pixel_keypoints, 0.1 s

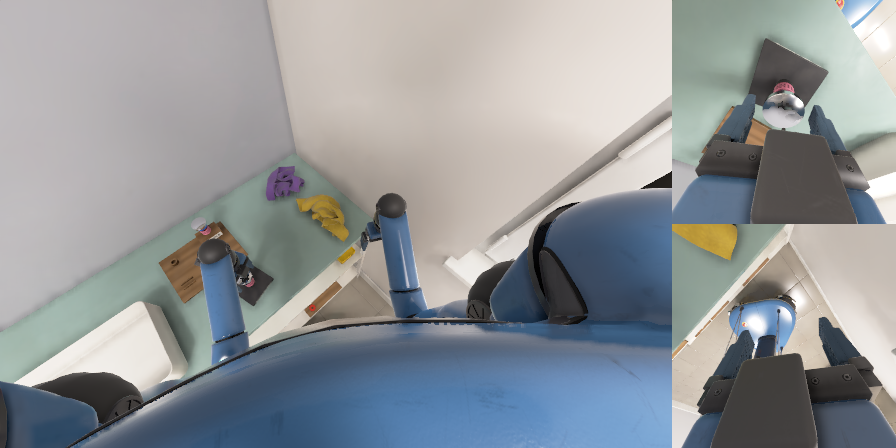R 147 66 805, 0 50 87, 97 -21 12, 94. L -325 186 804, -1 50 87, -28 83 -48, 78. Base. Camera 889, 0 -50 -87

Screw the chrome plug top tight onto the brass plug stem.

R547501500 L390556469 B500500500
